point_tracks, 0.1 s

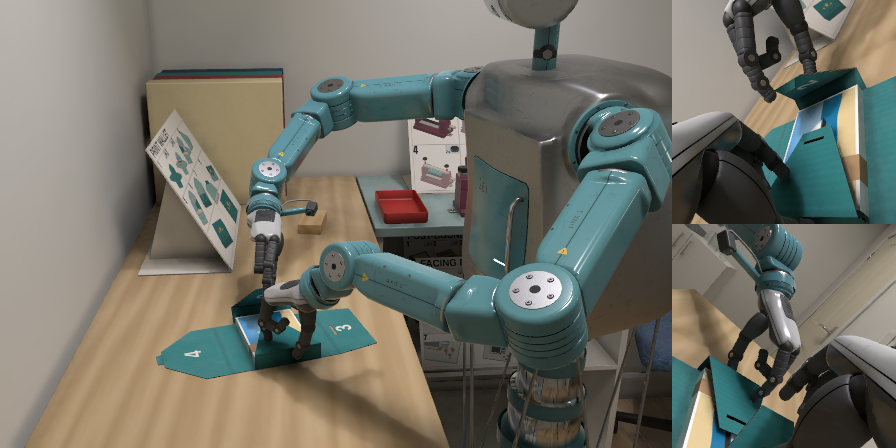R -115 105 1206, 0 100 -9, -1 -9 -100, 34, tips 15 13 124, 15 80 126, 7 44 74. L -85 187 1122, -15 89 44, 81 37 -46, 27, tips 15 -17 124, 15 -76 125, 6 -43 74. Base. Camera 590, 0 -94 -34
0: (268.4, 214.7, 1.216)
1: (269.3, 284.8, 1.232)
2: (266.0, 284.7, 1.179)
3: (0.015, 0.013, 0.124)
4: (0.015, 0.080, 0.126)
5: (0.007, 0.044, 0.074)
10: (291.3, 276.2, 1.069)
11: (293.4, 347.5, 1.111)
12: (270.2, 334.3, 1.133)
13: (0.015, -0.017, 0.124)
14: (0.015, -0.076, 0.125)
15: (0.006, -0.043, 0.074)
base: (0.000, 0.000, 0.000)

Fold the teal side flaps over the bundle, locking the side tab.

0: (271.2, 222.9, 1.207)
1: (271.9, 293.6, 1.222)
2: (268.8, 293.5, 1.168)
4: (0.015, 0.081, 0.126)
10: (292.0, 276.3, 1.069)
11: (293.0, 347.2, 1.111)
12: (270.4, 333.7, 1.133)
14: (0.015, -0.075, 0.125)
15: (0.006, -0.044, 0.074)
